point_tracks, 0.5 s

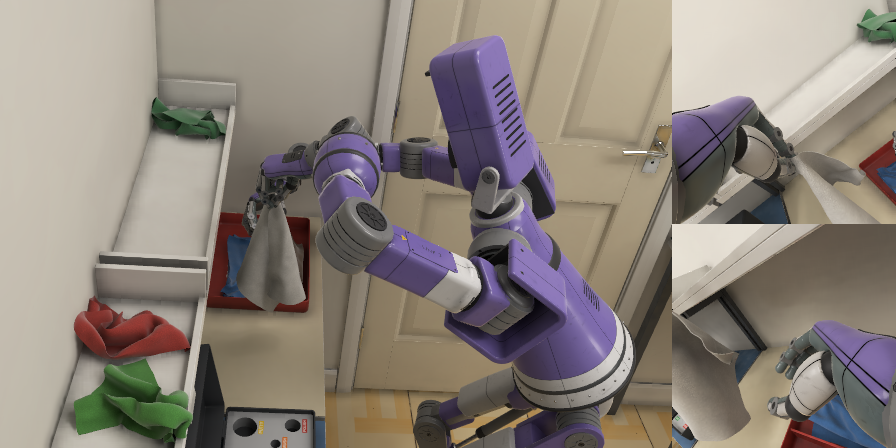R -160 18 1843, 13 90 -41, -98 4 -21, 32, tips 15 23 124, 24 70 125, 6 70 125, -10 40 66. L -128 -49 1573, -30 75 59, 95 31 8, 0, tips 15 -39 125, 25 -48 125, 3 -45 125, -10 -43 56. Base. Camera 1305, 9 -80 -59
0: (261.8, 185.0, 1.891)
1: (277.6, 230.0, 1.848)
2: (255.5, 231.1, 1.837)
3: (0.015, 0.023, 0.124)
4: (0.024, 0.070, 0.125)
5: (0.006, 0.070, 0.125)
6: (-0.010, 0.040, 0.066)
10: (286.7, 149.9, 1.502)
11: (275.5, 200.0, 1.573)
12: (265.9, 196.8, 1.572)
13: (0.015, -0.039, 0.125)
14: (0.025, -0.048, 0.125)
15: (0.003, -0.045, 0.125)
16: (-0.010, -0.043, 0.056)
base: (0.000, 0.000, 0.000)

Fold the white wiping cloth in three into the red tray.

3: (0.016, 0.023, 0.125)
6: (-0.010, 0.040, 0.065)
13: (0.017, -0.059, 0.117)
14: (0.021, -0.040, 0.121)
15: (0.005, -0.039, 0.121)
16: (-0.010, -0.042, 0.056)
